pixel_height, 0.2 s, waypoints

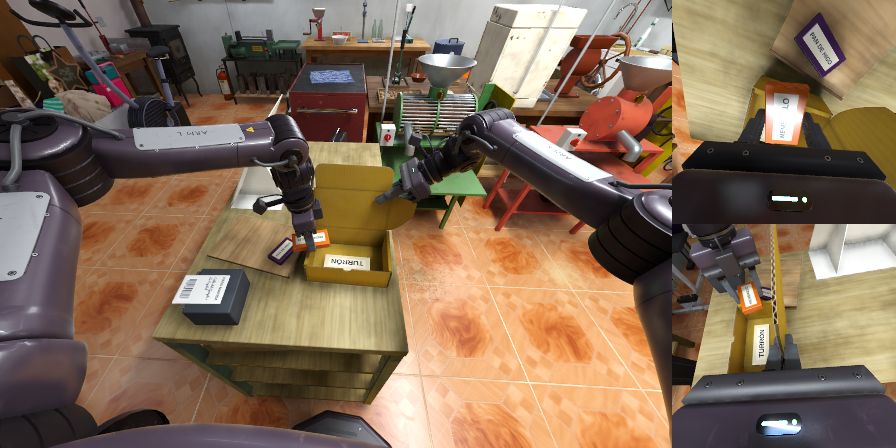R 118 407 487, -76 64 5, 10 5 99, 3. L -67 481 410, 11 99 2, -18 0 98, 52. Base. Head 9 46. Camera 606, 0 72 69, 100 0 0

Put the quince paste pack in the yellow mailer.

R380197198500500500497 L326239124501518500498 B500500500
